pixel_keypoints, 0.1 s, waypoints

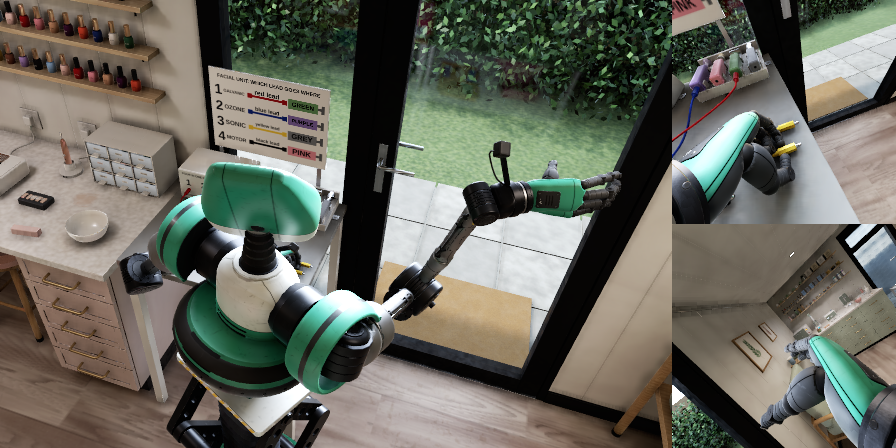R 468 -99 1071, 67 -41 62, 74 29 -61, 96, tips 15 -12 123, 21 106 124, 4 106 125, -13 107 122, -28 104 102. L -126 161 1805, 29 81 51, -27 58 -77, 3, tips 17 -34 107, 18 -60 108, 6 -43 74, -10 -40 66, -21 -39 60. Base. Camera 1294, 6 -76 -65

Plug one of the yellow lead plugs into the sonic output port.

R717456500714410500776432500 L447530501459577503460573499t500499500i500504500m500499499r500500500l500500500 B500500500
